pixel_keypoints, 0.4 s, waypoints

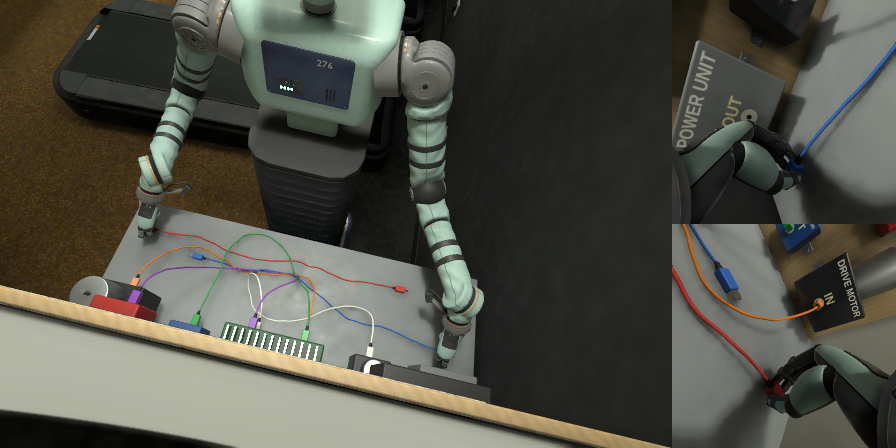R -524 11 966, -38 32 87, -21 88 -42, 11, tips 12 27 105, 20 51 106, 5 51 105. L 283 337 897, 21 50 84, 34 -84 41, 11, tips 13 -26 105, 21 -50 105, 5 -49 105. Base. Camera 960, 9 -41 -91

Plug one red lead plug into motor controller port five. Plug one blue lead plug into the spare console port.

R312476476317496475314506479t501514495i499492497m500494497 L610664484607675482606686487t500486496i498506498m500507496 B500500500
